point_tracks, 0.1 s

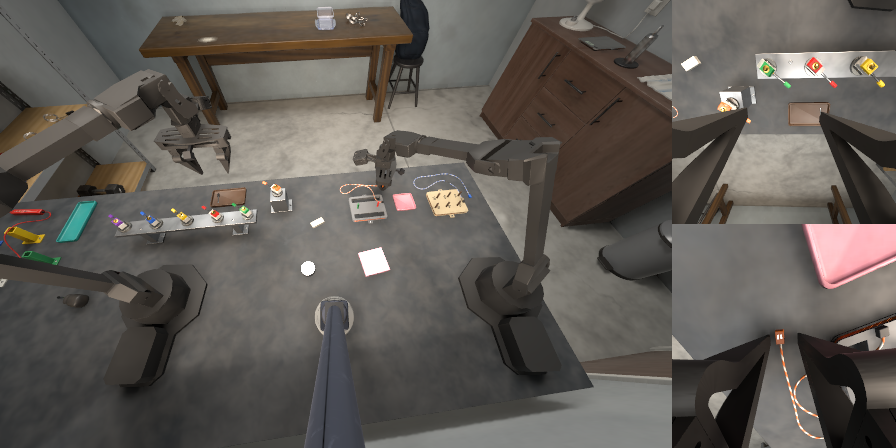R 172 -143 833, 3 51 86, -24 84 -49, 25. L -313 -141 573, 3 52 85, -100 5 0, 66. Camera 653, 0 -51 -86
0: (386.9, 160.3, 0.729)
1: (382.2, 180.0, 0.844)
2: (380.6, 189.2, 0.822)
10: (184.6, 125.9, 0.471)
11: (196.0, 168.7, 0.573)
12: (229.5, 166.9, 0.573)

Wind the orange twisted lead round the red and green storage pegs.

0: (386.7, 160.6, 0.729)
1: (382.0, 180.9, 0.842)
2: (380.5, 188.9, 0.822)
10: (184.7, 125.8, 0.471)
11: (196.1, 168.7, 0.573)
12: (229.6, 166.9, 0.573)
